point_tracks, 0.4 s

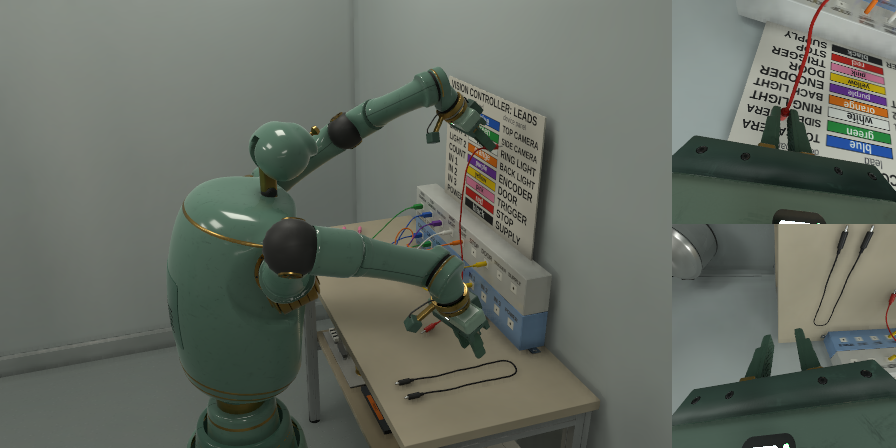R 263 235 1305, 39 73 56, -51 -33 79, 31. L 359 -189 1597, 70 56 46, -29 -36 89, 11. Base. Camera 1766, -3 -91 -40
0: (452.8, 303.6, 1.238)
1: (479.9, 351.3, 1.285)
2: (462.4, 338.8, 1.325)
10: (455.5, 111.2, 1.542)
11: (483.5, 141.5, 1.611)
12: (490.0, 144.9, 1.583)
base: (0.000, 0.000, 0.000)

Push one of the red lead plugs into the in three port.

0: (452.8, 303.7, 1.238)
1: (480.0, 351.3, 1.285)
2: (462.4, 338.8, 1.325)
10: (455.1, 111.0, 1.543)
11: (484.4, 141.9, 1.606)
12: (488.6, 144.2, 1.588)
